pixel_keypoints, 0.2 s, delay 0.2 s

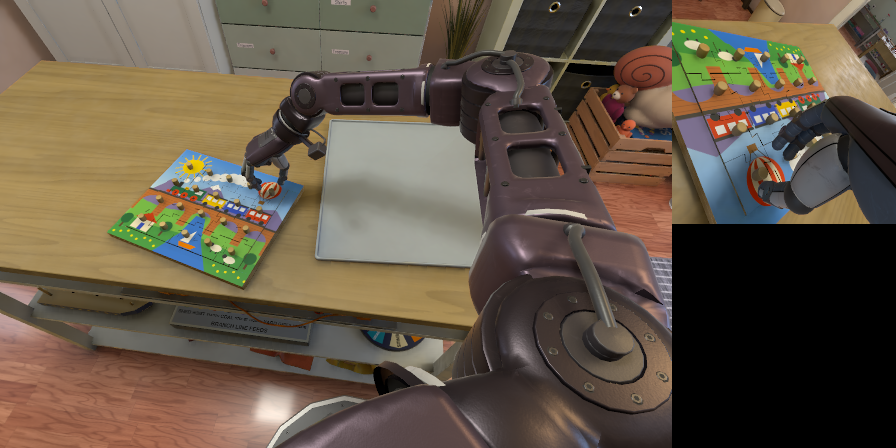R -129 -82 638, -2 56 83, -99 11 -10, 29, tips 12 19 104, 20 61 105, 5 61 105, -8 33 52, -18 33 48. Base. Head -34 55. Camera 532, 0 -57 -82

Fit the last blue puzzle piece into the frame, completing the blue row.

R403332444441414438412413461t500500500i500500500m500501500r500500503l501500502 B500500500
